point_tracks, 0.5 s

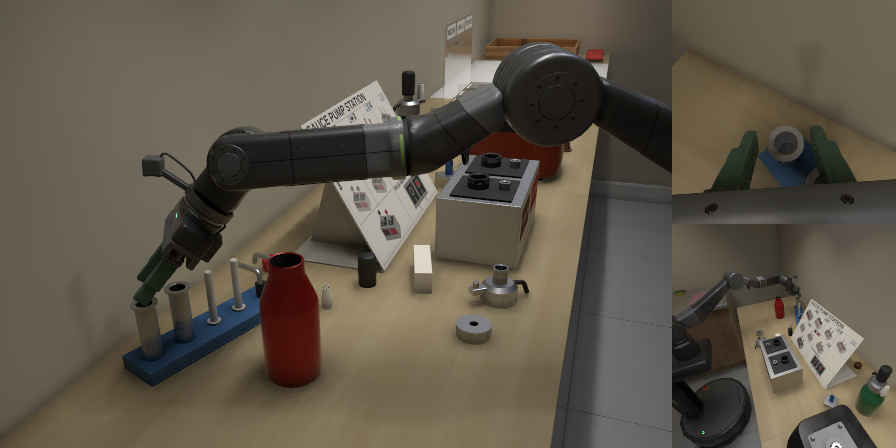R -258 82 850, -63 75 18, -20 -38 90, 47. Base. Camera 540, -4 -92 -40
0: (197.5, 216.6, 0.828)
1: (143.4, 295.5, 0.820)
2: (147.0, 272.2, 0.880)
base: (0.000, 0.000, 0.000)

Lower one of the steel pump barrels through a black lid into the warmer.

0: (193.9, 229.0, 0.835)
1: (140.0, 307.3, 0.826)
2: (143.9, 283.4, 0.887)
